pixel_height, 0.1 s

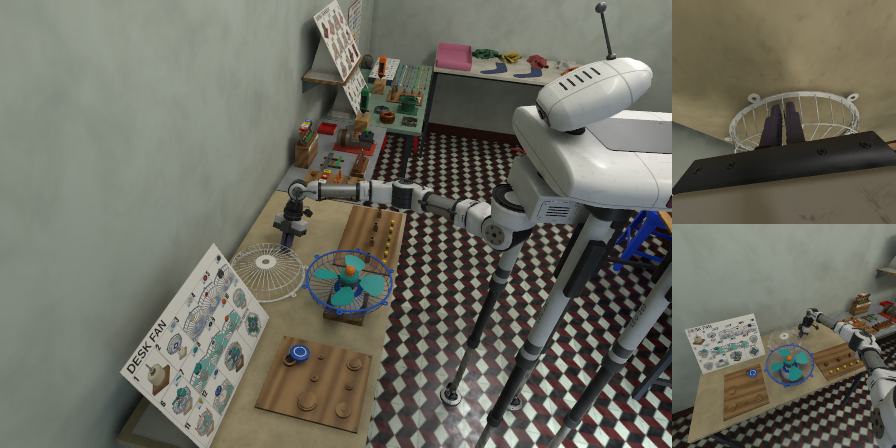R -127 1024 1175, -19 92 -35, 89 1 -46, 6. Base. Camera 1044, 3 61 79, 100 -5 0

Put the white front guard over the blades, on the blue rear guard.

R284249019500500500494
